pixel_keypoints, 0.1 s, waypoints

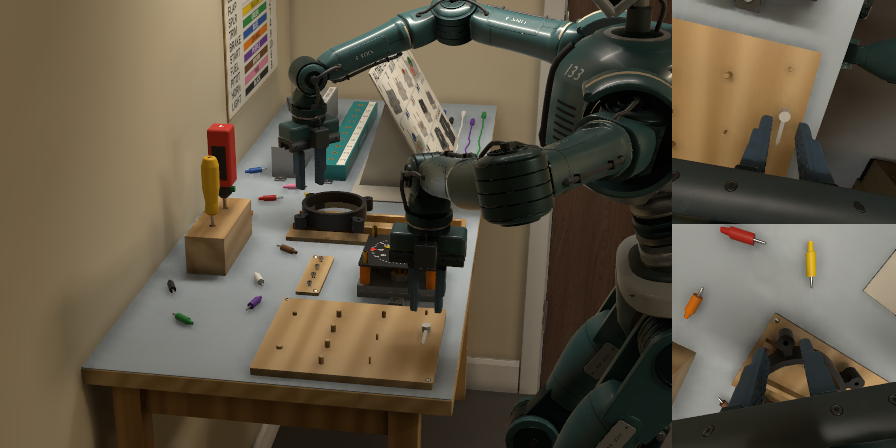R -50 -84 2157, 1 92 39, 81 -23 53, 34. L 138 120 1702, 1 92 38, 98 7 -18, 26. Base. Camera 809, -1 -92 -38

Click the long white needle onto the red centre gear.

R472345500462438500485429500 L591527506604636506574633505 B500500500
